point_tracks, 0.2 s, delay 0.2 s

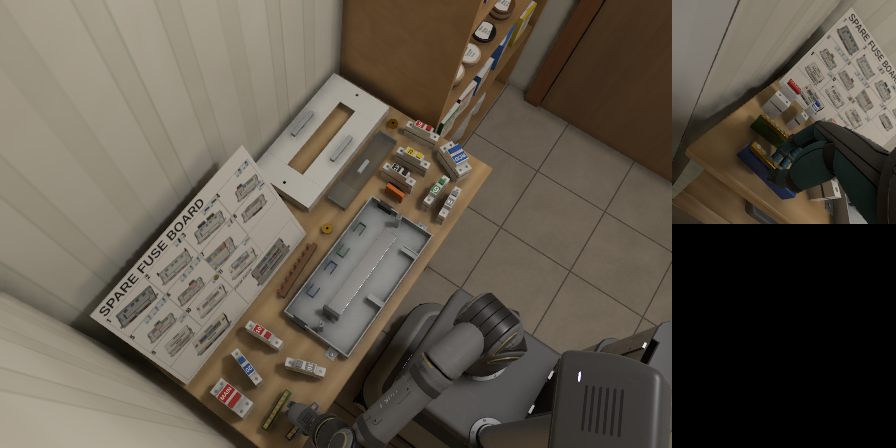R -69 396 1190, -3 37 93, -75 -62 22, 7, tips 13 29 105, 20 48 106, 5 49 105. Base. Camera 1290, 3 -37 -93
0: (299.3, 415.8, 1.078)
1: (305.8, 424.1, 1.187)
2: (295.8, 414.8, 1.193)
3: (0.013, 0.029, 0.105)
4: (0.020, 0.048, 0.106)
5: (0.005, 0.049, 0.105)
base: (0.000, 0.000, 0.000)

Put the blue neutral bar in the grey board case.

0: (299.3, 415.8, 1.078)
1: (304.5, 422.9, 1.188)
2: (297.1, 416.1, 1.192)
3: (0.013, 0.032, 0.104)
4: (0.020, 0.045, 0.105)
5: (0.005, 0.043, 0.104)
